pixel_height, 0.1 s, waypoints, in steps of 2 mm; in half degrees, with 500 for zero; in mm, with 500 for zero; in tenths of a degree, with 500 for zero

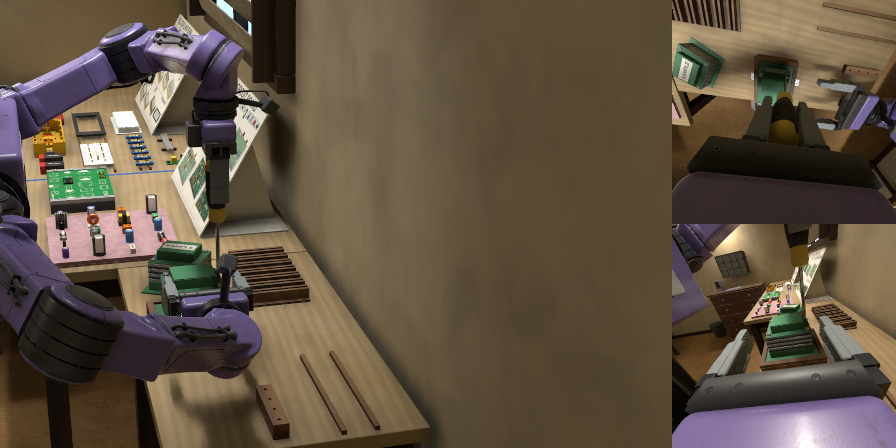R -194 669 1529, -27 0 96, 96 0 27, 94. L -178 549 1623, 0 100 0, 24 0 -97, 34. Base. Camera 1591, 1 35 94, 100 -2 0

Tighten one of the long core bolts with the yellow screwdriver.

R202284461499500500500 L214191521500401500466 B500500500
